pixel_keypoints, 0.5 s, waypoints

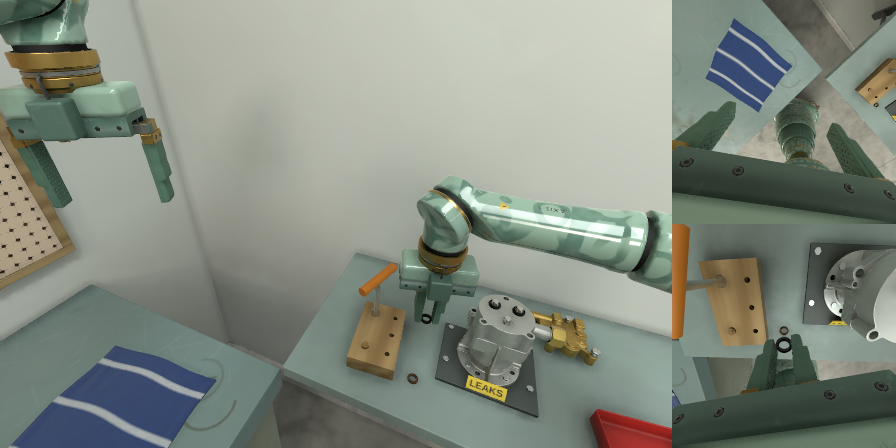R 157 156 541, 0 84 54, 99 9 -13, 18. L -269 -37 380, 0 84 54, 99 -6 9, 110. Base. Camera 1412, 0 -84 -54

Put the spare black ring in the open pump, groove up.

R684529426654617433668620434 L233293500 B500500500
